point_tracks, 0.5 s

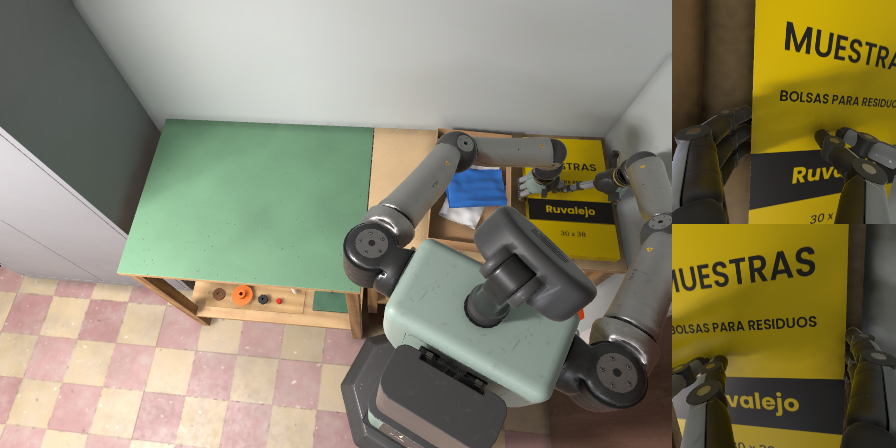R 802 -100 1441, -5 21 98, 99 12 3, 126, tips 0 -76 145, 23 75 146, 0 75 146, -23 76 146. L 650 -105 1457, 31 23 92, 95 -4 -31, 72, tips 0 45 145, 23 -44 147, 0 -45 147, -23 -45 147. Base. Camera 2150, -6 -43 -90
0: (613.3, 179.9, 1.324)
1: (566.1, 188.6, 1.439)
2: (611.3, 194.3, 1.443)
3: (0.000, -0.076, 0.145)
4: (0.023, 0.075, 0.146)
5: (0.000, 0.075, 0.146)
6: (-0.023, 0.076, 0.146)
10: (542.4, 178.0, 1.347)
11: (554.3, 189.1, 1.443)
12: (522.9, 190.9, 1.472)
13: (0.000, 0.045, 0.145)
14: (0.023, -0.044, 0.147)
15: (0.000, -0.045, 0.147)
16: (-0.023, -0.045, 0.147)
base: (0.000, 0.000, 0.000)

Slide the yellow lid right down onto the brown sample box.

0: (614.8, 177.2, 1.312)
1: (567.0, 186.2, 1.427)
2: (612.4, 192.0, 1.431)
4: (0.023, 0.072, 0.148)
5: (0.000, 0.071, 0.148)
6: (-0.023, 0.069, 0.149)
10: (544.5, 176.0, 1.334)
11: (554.0, 187.4, 1.432)
12: (527.7, 189.0, 1.457)
14: (0.023, -0.042, 0.147)
15: (0.000, -0.039, 0.147)
16: (-0.023, -0.037, 0.147)
